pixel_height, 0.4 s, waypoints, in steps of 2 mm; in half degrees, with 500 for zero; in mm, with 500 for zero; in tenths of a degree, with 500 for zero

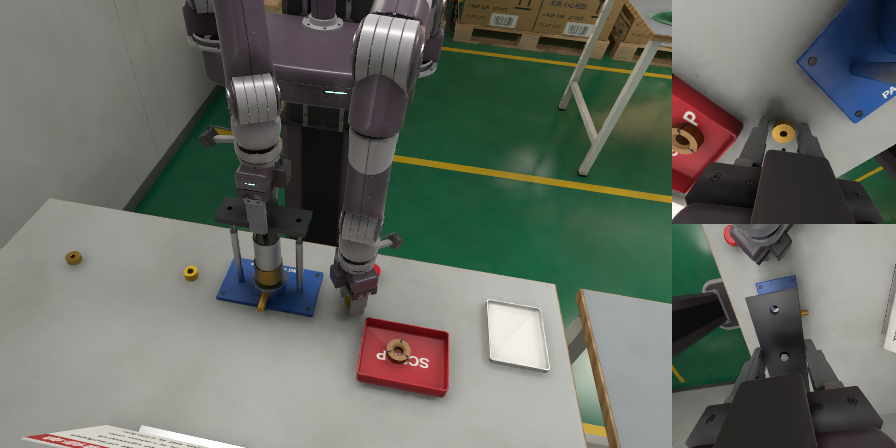R -98 555 566, 0 100 1, -18 1 -98, 56. L 68 760 533, 0 100 0, -37 0 93, 42. Base. Camera 1596, 3 71 70, 100 -5 0

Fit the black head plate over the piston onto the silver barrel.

R264219512500500500490
